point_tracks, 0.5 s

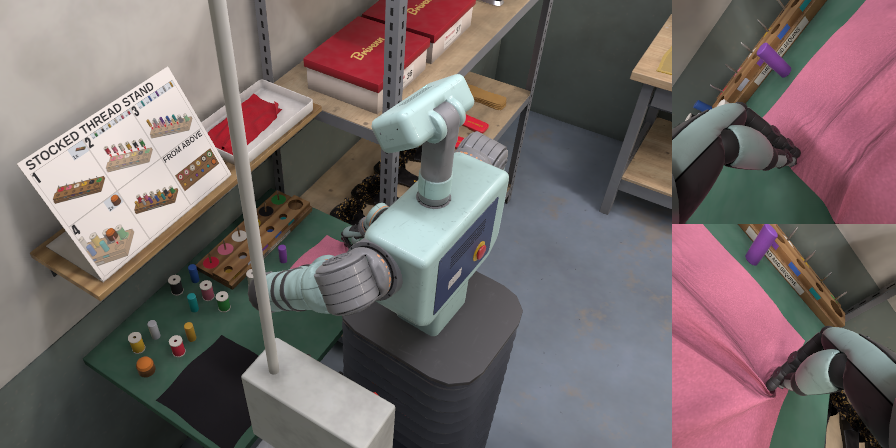R 48 80 2078, 3 71 71, -81 -40 44, 0, tips 7 44 102, 17 32 101, 3 54 106. L -86 200 1969, 2 70 71, 77 44 -46, 0, tips 10 -40 104, 18 -43 106, 3 -49 105. Base. Camera 1544, -2 -71 -71
0: (350.4, 221.1, 1.993)
1: (353.6, 250.7, 2.073)
2: (348.2, 247.9, 2.082)
3: (0.007, 0.044, 0.102)
4: (0.017, 0.032, 0.101)
5: (0.003, 0.054, 0.106)
10: (302.7, 265.1, 1.884)
11: (307.6, 294.4, 1.965)
12: (302.4, 291.0, 1.974)
13: (0.010, -0.040, 0.104)
14: (0.018, -0.043, 0.106)
15: (0.003, -0.049, 0.105)
base: (0.000, 0.000, 0.000)

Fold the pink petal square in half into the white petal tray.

0: (350.3, 221.1, 1.994)
1: (353.5, 250.6, 2.074)
2: (348.1, 247.9, 2.083)
3: (0.017, 0.067, 0.089)
4: (0.015, 0.021, 0.094)
5: (0.004, 0.041, 0.101)
10: (302.9, 266.5, 1.888)
11: (308.0, 295.8, 1.968)
12: (302.8, 292.5, 1.977)
13: (0.017, -0.070, 0.089)
14: (0.015, -0.022, 0.095)
15: (0.004, -0.040, 0.101)
